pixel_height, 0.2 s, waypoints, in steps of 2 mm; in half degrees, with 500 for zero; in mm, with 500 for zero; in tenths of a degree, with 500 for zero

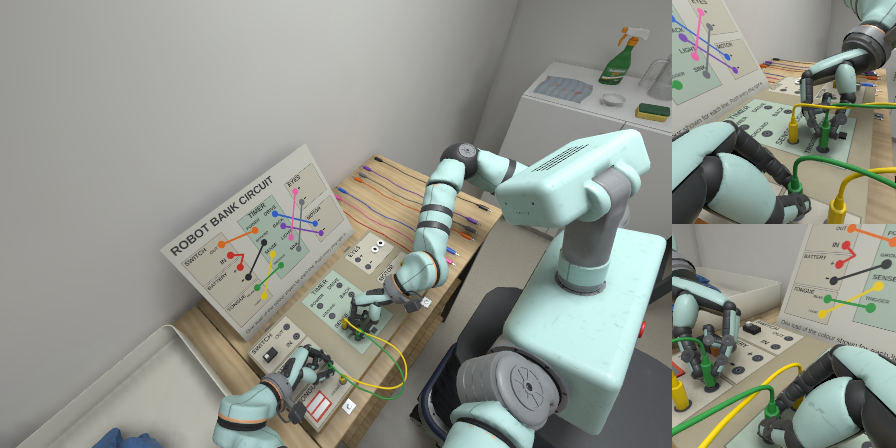R -9 666 242, -28 73 -62, -91 0 41, 0, tips 14 30 104, 14 47 105, 5 37 55. L -74 667 172, 69 72 5, 7 1 -100, 0, tips 14 -29 104, 14 -47 105, 6 -37 54. Base. Camera 1568, -7 77 64, 100 9 0

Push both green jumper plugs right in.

R358332449501515499500t502524489i505475487m500500499 L328367449500481501501t502477490i504524487m500500498 B500500500
